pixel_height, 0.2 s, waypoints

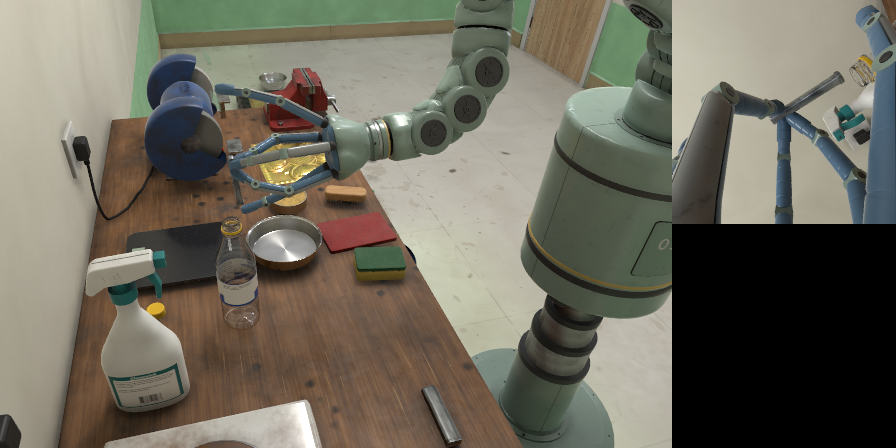R -132 386 648, -97 9 -24, 24 2 -97, 4, tips 0 -10 190, 103 -33 189, 5 6 190, -5 6 190, -103 -33 189. Camera 684, 2 60 80, 100 -3 0

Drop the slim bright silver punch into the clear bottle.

R225168294499501501534t500537478i500500500m484473483r516472483l500500500
